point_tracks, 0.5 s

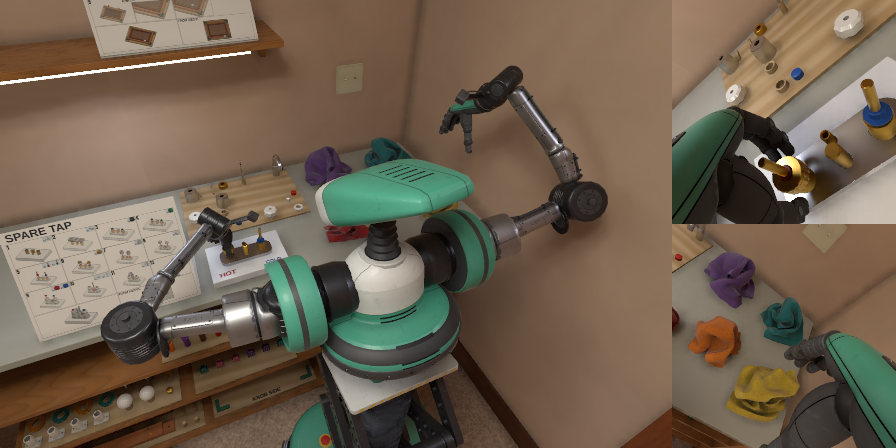R 335 -238 1087, 0 75 66, -39 -60 69, 96, tips 15 -12 123, 21 106 124, 4 106 125, -13 107 122, -28 104 102. L -333 75 1193, 0 76 65, 35 61 -71, 42, tips 16 -18 124, 24 -75 126, 6 -76 126, -10 -42 58, -22 -41 52. Base. Camera 920, 0 -75 -66
0: (463.9, 96.6, 1.008)
1: (467.6, 147.8, 1.047)
2: (442.6, 129.1, 1.127)
3: (0.015, -0.012, 0.123)
4: (0.021, 0.106, 0.124)
5: (0.004, 0.106, 0.125)
6: (-0.013, 0.107, 0.122)
7: (-0.028, 0.104, 0.102)
10: (219.1, 217.3, 1.115)
11: (228.3, 254.0, 1.171)
12: (225.3, 240.8, 1.215)
13: (0.016, -0.018, 0.124)
14: (0.024, -0.075, 0.126)
15: (0.006, -0.076, 0.126)
16: (-0.010, -0.042, 0.058)
17: (-0.022, -0.041, 0.052)
base: (0.000, 0.000, 0.000)

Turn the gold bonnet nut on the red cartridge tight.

0: (463.8, 96.6, 1.008)
1: (467.5, 147.8, 1.047)
2: (442.5, 129.0, 1.128)
10: (219.8, 216.6, 1.115)
11: (236.6, 248.6, 1.187)
12: (217.9, 244.6, 1.200)
13: (0.015, -0.017, 0.124)
14: (0.024, -0.076, 0.126)
16: (-0.010, -0.040, 0.066)
17: (-0.021, -0.039, 0.058)
